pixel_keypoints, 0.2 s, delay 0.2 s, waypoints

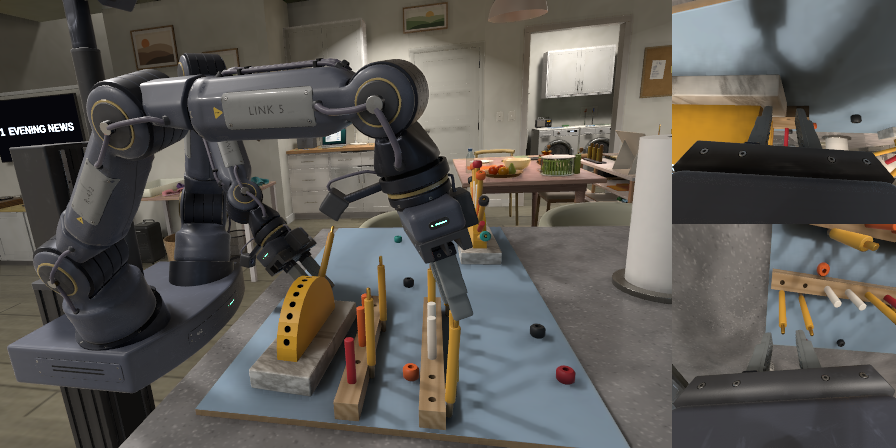R 129 81 450, 35 90 25, -2 -26 97, 30. L -26 119 765, 67 72 -16, 47 -25 85, 30. Base. Camera 361, -7 -97 -25

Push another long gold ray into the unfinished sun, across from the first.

R583462500624627500610597500 L445526497493590497480605497 B500500500
